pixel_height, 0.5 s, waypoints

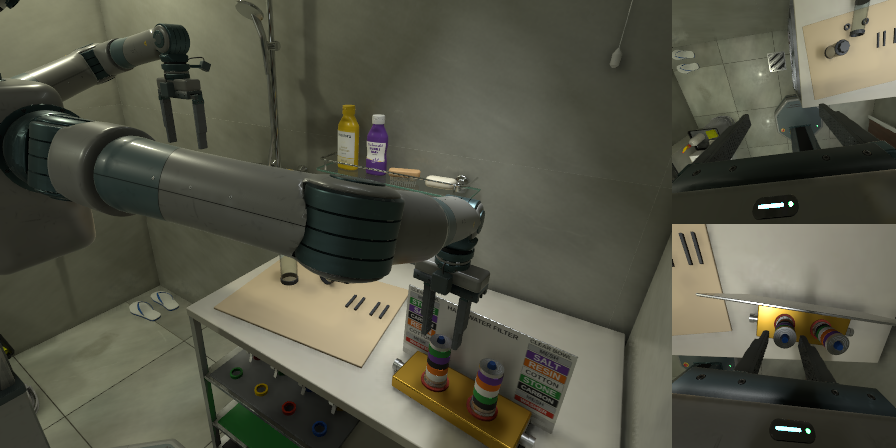R 217 521 616, 0 100 0, 75 0 -66, 55. L -419 233 1082, 0 100 0, 82 0 -57, 128. Base. Camera 678, 0 41 91, 100 -1 0

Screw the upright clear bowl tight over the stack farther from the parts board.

R403286218500485500500 L186140445500500500500 B500500500
